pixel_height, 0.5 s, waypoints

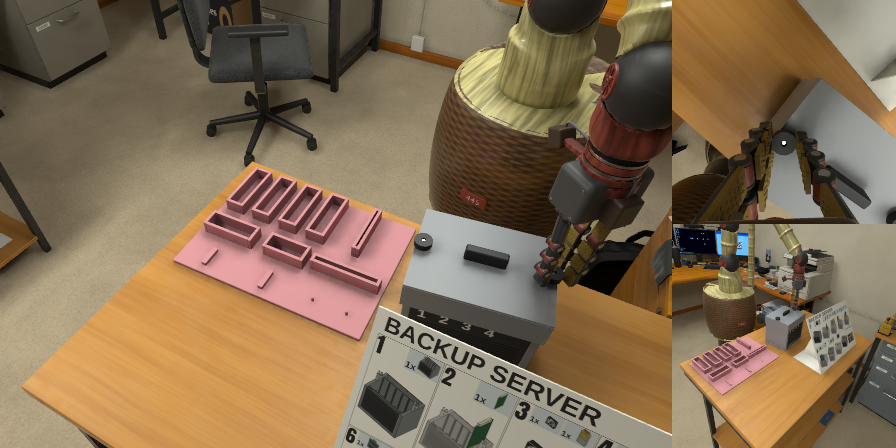R 307 529 426, 0 100 0, -94 0 -35, 24. Camera 737, 1 72 69, 100 -2 0

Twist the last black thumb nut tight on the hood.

R554268209500628500492
